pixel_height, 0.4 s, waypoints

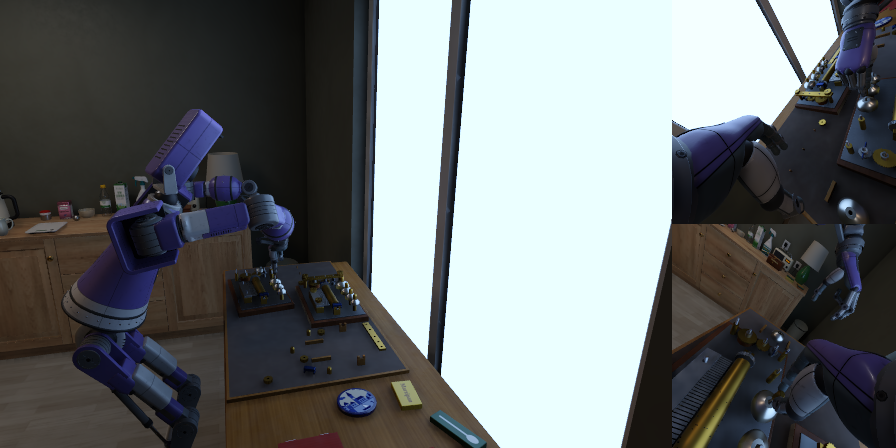R -245 626 1584, -1 100 2, -25 -2 97, 3, tips 15 34 124, 16 57 125, 7 45 62, -10 43 56. L -294 544 1840, 0 100 0, -97 0 26, 70, tips 15 -4 124, 24 -89 125, 7 -89 125, -10 -40 66. Base. Camera 748, 0 27 96, 100 0 0

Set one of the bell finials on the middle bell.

R274270114500500499497t501511497i501490497m500500500r500499501 L270231204500500500501t500500500i500500500m500500500r500500499 B500500500
